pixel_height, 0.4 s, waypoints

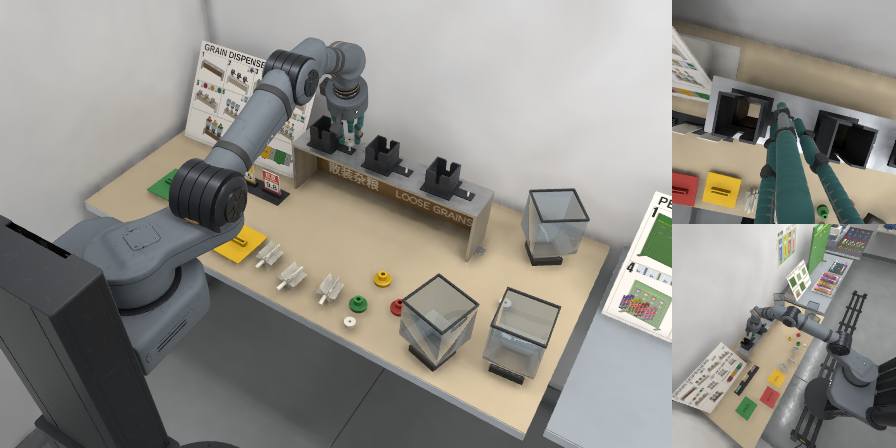R 31 959 1339, 6 93 36, 91 -20 38, 30. Base. Camera 1164, 0 69 72, 100 1 0

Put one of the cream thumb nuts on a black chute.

R349138195500501501471 B500499500
